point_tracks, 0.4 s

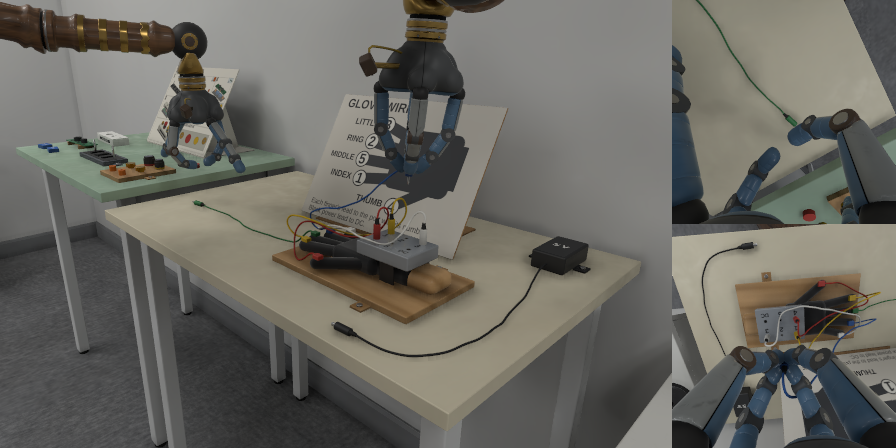R 118 -99 810, -7 94 33, 12 -32 94, 5, tips 0 -12 178, 13 0 179, 0 13 179, -12 0 179. L -324 -136 1223, 1 95 33, -64 26 -73, 21, tips 0 20 162, 146 0 157, 0 -21 162, -146 0 158. Base. Camera 373, 0 -94 -33
0: (419.0, 82.3, 0.771)
1: (409.9, 162.2, 0.798)
2: (409.5, 159.0, 0.822)
3: (0.000, -0.012, 0.178)
4: (0.013, 0.000, 0.179)
5: (0.000, 0.013, 0.179)
6: (-0.012, 0.000, 0.179)
10: (194.6, 115.1, 1.184)
11: (192.4, 167.5, 1.208)
12: (206.7, 164.5, 1.238)
13: (0.000, 0.020, 0.162)
14: (0.146, 0.000, 0.157)
15: (0.000, -0.021, 0.162)
16: (-0.146, 0.000, 0.158)
base: (0.000, 0.000, 0.000)

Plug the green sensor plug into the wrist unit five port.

0: (412.6, 117.2, 0.788)
1: (409.3, 194.0, 0.818)
2: (408.1, 190.7, 0.836)
3: (0.000, 0.007, 0.166)
4: (-0.018, 0.000, 0.158)
5: (0.000, -0.016, 0.159)
6: (0.018, 0.000, 0.159)
10: (194.5, 115.1, 1.185)
11: (192.3, 167.5, 1.209)
12: (206.6, 164.5, 1.239)
14: (0.147, 0.000, 0.157)
